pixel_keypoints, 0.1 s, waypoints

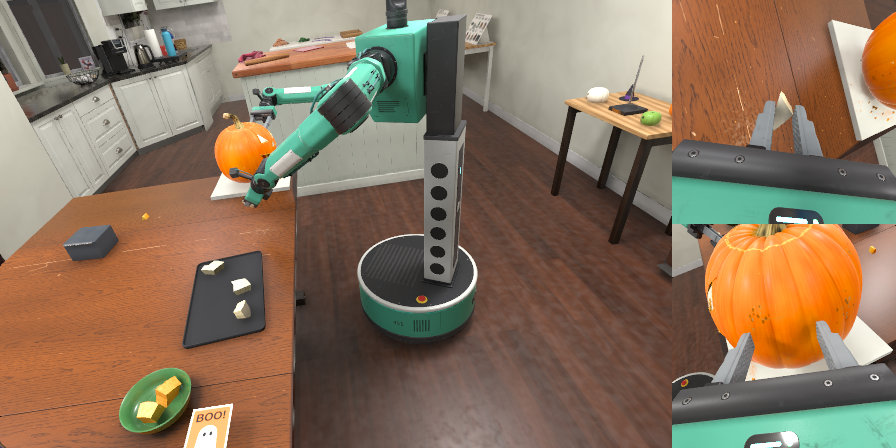R -359 -441 1728, -19 85 -50, -95 -3 30, 70. L -298 -83 1297, -47 33 82, 27 -83 49, 20. Base. Camera 1489, -12 -84 -54

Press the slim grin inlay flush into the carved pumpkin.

R429329500 L427433518417450515414460519 B500500500
